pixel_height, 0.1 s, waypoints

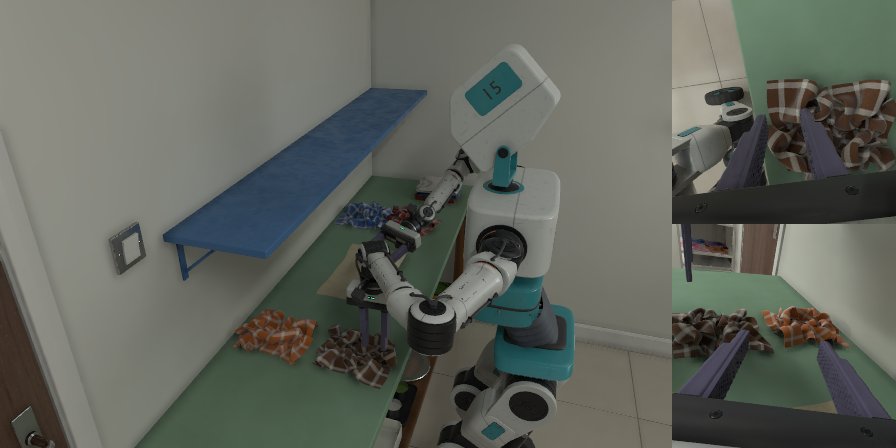R 74 846 1439, -72 27 -64, -68 -6 73, 80. L 65 882 1095, 0 100 0, -93 0 36, 38. Base. Camera 999, -2 44 90, 100 4 0

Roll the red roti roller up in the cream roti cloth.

R364253165479541508500 L374341118500500500500 B500500500
